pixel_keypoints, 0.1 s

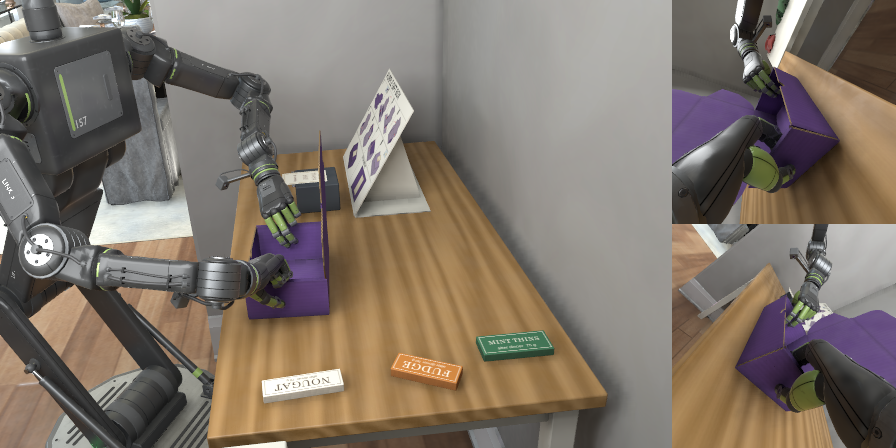R -106 142 1196, 47 63 62, -1 -70 72, 5, tips 14 39 123, 23 58 124, 7 60 125, -9 43 56, -22 42 51. L -102 32 1395, 49 83 27, 0 -31 95, 14, tips 14 -32 124, 23 -62 124, 5 -60 125, -10 -43 57, -22 -41 51. Base. Camera 701, -6 -89 -45

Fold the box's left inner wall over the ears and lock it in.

R410567512443630513442619509t502511496i499496499m499493497r499499500l500500500 L426451503455519495454522505t504466484i499511496m501518491r500500500l500500500
